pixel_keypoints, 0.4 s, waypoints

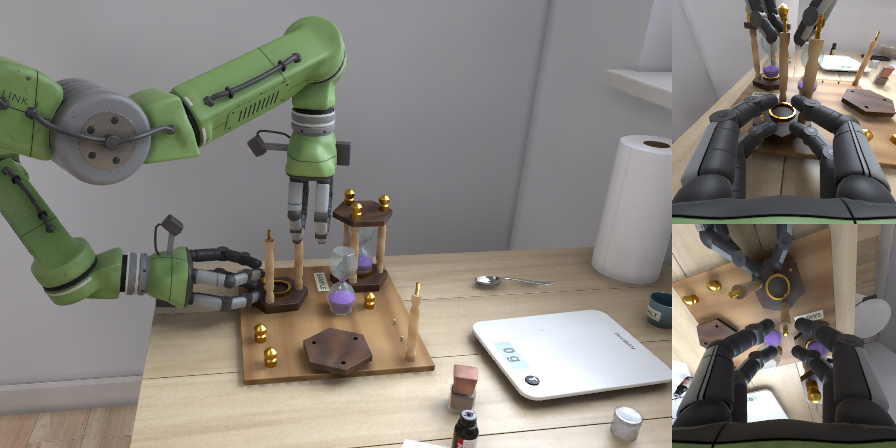R -37 8 911, -4 91 41, 8 -41 91, 22, tips 18 -18 147, 18 20 147, -18 17 147, -18 -16 147. L -126 83 926, 94 8 32, 27 40 -88, 13, tips 18 15 146, 18 -15 146, -18 -15 147, -18 15 147. Base. Camera 506, 4 -91 -41

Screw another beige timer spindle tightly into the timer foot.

R473385516480506522464495507t500500499i500499500m500501500r500498499 L332580506416597505413579509i500500501m500498501r500501501 B500500500
